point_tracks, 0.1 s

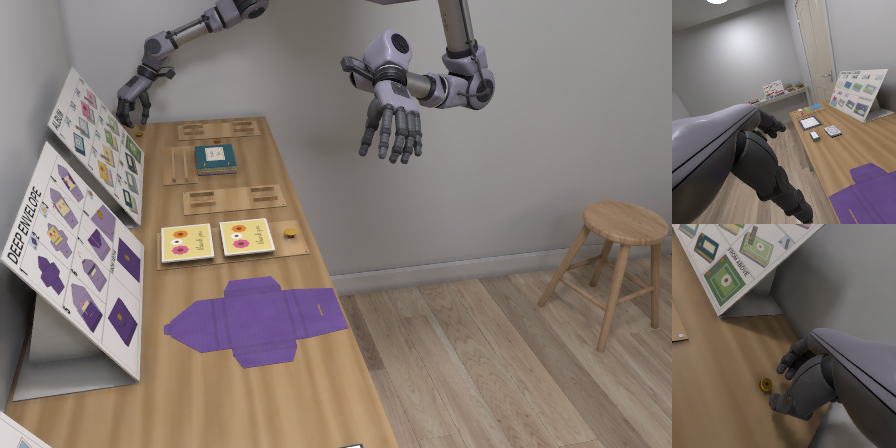R -609 -312 1909, -4 87 49, -72 32 -62, 29, tips 15 25 124, 22 69 125, 5 69 126, -11 40 66, -27 37 60. L 71 -130 1123, -27 96 7, -33 -16 93, 96, tips 15 12 123, 26 -105 124, 5 -106 125, -16 -106 122, -40 -102 103. Base. Camera 752, 3 -86 -50
0: (131.0, 82.6, 1.850)
1: (143.1, 119.3, 1.924)
2: (128.4, 122.8, 1.894)
3: (0.015, 0.025, 0.124)
4: (0.022, 0.069, 0.125)
5: (0.005, 0.069, 0.126)
6: (-0.011, 0.040, 0.066)
7: (-0.027, 0.037, 0.060)
10: (392.8, 85.7, 1.114)
11: (362.6, 149.2, 1.177)
12: (387.8, 152.7, 1.069)
13: (0.015, 0.012, 0.123)
14: (0.026, -0.105, 0.124)
15: (0.005, -0.106, 0.125)
16: (-0.016, -0.106, 0.122)
17: (-0.040, -0.102, 0.103)
base: (0.000, 0.000, 0.000)

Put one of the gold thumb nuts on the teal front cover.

0: (131.8, 84.9, 1.847)
1: (144.0, 121.5, 1.922)
2: (129.2, 125.0, 1.892)
3: (0.015, 0.025, 0.125)
7: (-0.027, 0.037, 0.059)
10: (392.7, 85.7, 1.115)
11: (362.5, 149.1, 1.178)
12: (387.6, 152.7, 1.070)
